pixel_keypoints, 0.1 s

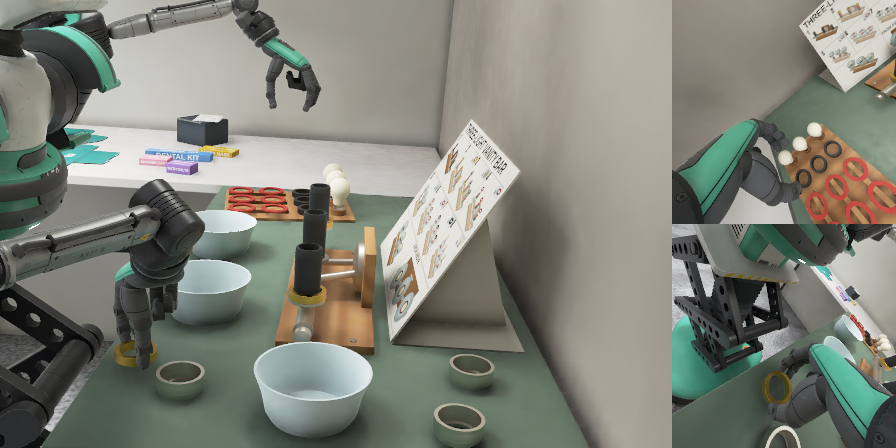R -243 149 893, -5 95 30, -44 -29 85, 43, tips 15 16 125, 24 75 125, 6 73 125, -10 40 63, -21 40 56. L -97 -255 1548, -6 95 30, -99 -8 6, 55, tips 15 -11 124, 23 -82 125, 7 -81 125, -10 -40 66, -21 -39 59. Base. Camera 457, 6 -95 -30

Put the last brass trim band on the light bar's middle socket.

R318490513327639521315616505t502523495i499488498m500488496r500500498l501500498 L456233500435317500472321500t500500500i500500500m500500500r500500500l500500499 B500500500
